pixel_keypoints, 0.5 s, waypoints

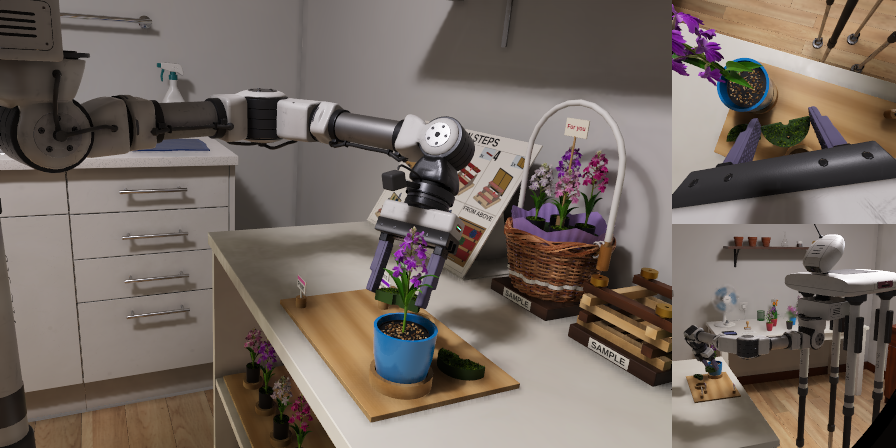R 86 93 766, -33 93 -14, -81 -21 54, 67. Base. Camera 398, 6 -96 -28

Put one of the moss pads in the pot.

R653484385619621384582582424 B500500500
